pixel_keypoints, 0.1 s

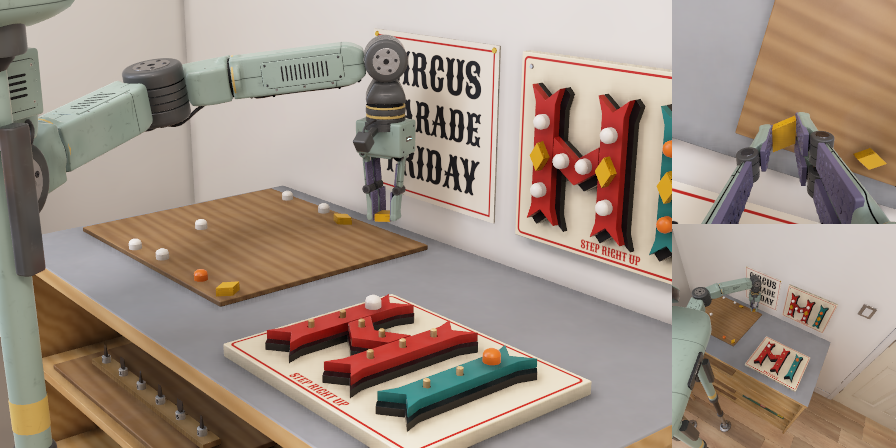R 82 -27 1717, 2 95 30, -85 -14 51, 22. Base. Camera 556, -1 -95 -30

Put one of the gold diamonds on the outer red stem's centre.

R546346472555458474537454471 B500500500
